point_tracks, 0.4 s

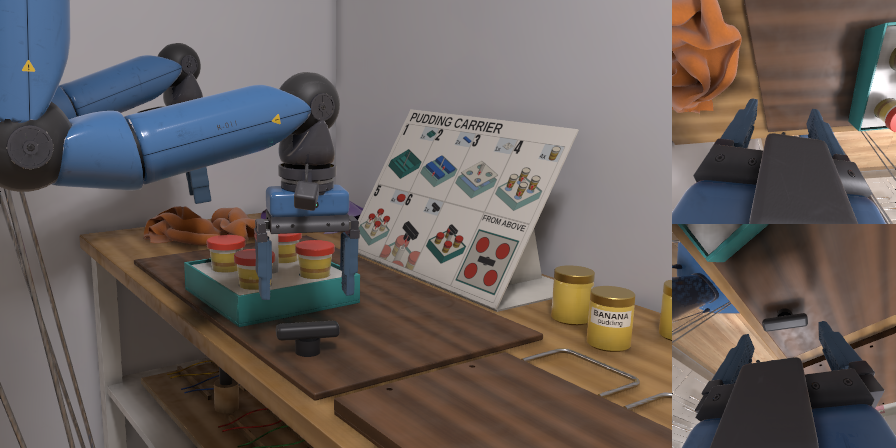R -36 76 975, -1 97 23, 98 -3 21, 94. L -244 -58 1401, 12 96 25, 28 21 -94, 73. Base. Camera 393, 0 -97 -23
0: (306.2, 189.6, 0.947)
1: (259.9, 286.7, 0.963)
2: (350.3, 282.1, 0.987)
10: (187.3, 124.1, 1.371)
11: (201.5, 195.4, 1.358)
12: (195.4, 186.3, 1.444)
base: (0.000, 0.000, 0.000)

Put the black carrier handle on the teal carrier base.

0: (305.6, 194.6, 0.949)
1: (260.2, 292.1, 0.964)
2: (350.3, 286.7, 0.988)
10: (187.3, 124.2, 1.371)
11: (201.5, 195.4, 1.358)
12: (195.4, 186.4, 1.445)
